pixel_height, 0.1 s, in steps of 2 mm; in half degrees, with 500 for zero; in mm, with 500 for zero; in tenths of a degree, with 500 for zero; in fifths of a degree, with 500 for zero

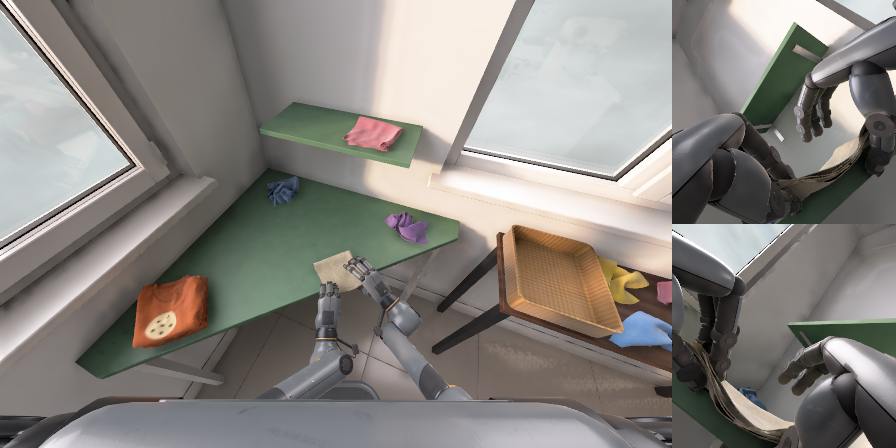R 58 718 364, -59 48 65, -32 -88 36, 69, tips 17 3 123, 27 89 125, 6 89 125, -16 89 121. L -12 724 316, -3 47 88, -6 88 -47, 0, tips 17 -35 125, 24 -51 125, 6 -51 126, -13 -47 121. Base. Head 0 50. Camera 1521, 0 77 64, 100 0 0

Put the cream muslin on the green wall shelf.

R352273402500500500499t500501500i500500500m500500500r500500500 L332287399t504466485i498520491m500512493r500500500 B500500500
